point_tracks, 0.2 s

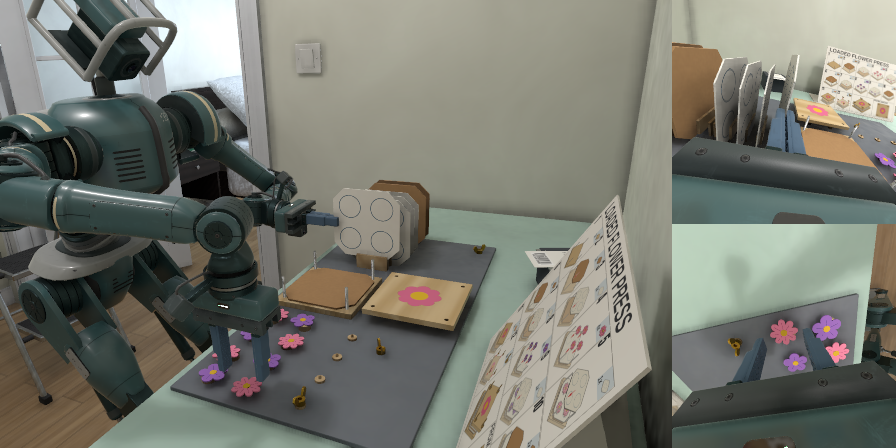R -129 197 709, 5 94 34, -91 -11 41, 52. L -3 -8 1113, 90 11 -41, -43 31 -85, 1. Base. Camera 1232, -4 -94 -33
0: (232.3, 287.4, 0.668)
1: (264.3, 370.3, 0.695)
2: (221.3, 359.0, 0.724)
10: (286.0, 213.7, 1.163)
11: (331.4, 221.0, 1.104)
12: (335.5, 218.1, 1.122)
base: (0.000, 0.000, 0.000)

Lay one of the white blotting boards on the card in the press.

10: (280.0, 204.1, 1.153)
11: (326.1, 211.2, 1.097)
12: (330.0, 209.0, 1.115)
